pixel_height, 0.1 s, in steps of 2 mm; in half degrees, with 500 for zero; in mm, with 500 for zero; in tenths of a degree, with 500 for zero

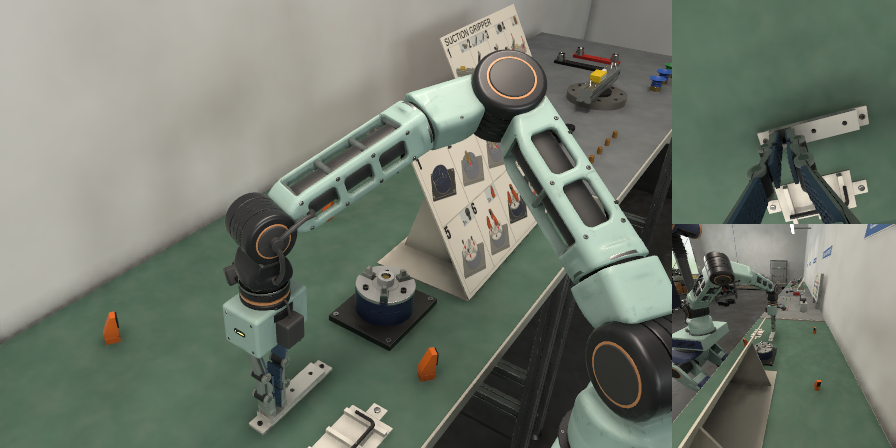R -88 687 623, 0 100 -1, 61 1 79, 8. Base. Camera 1573, 0 54 84, 100 0 0

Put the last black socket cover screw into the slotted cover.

R271389450500500500492 B500500500
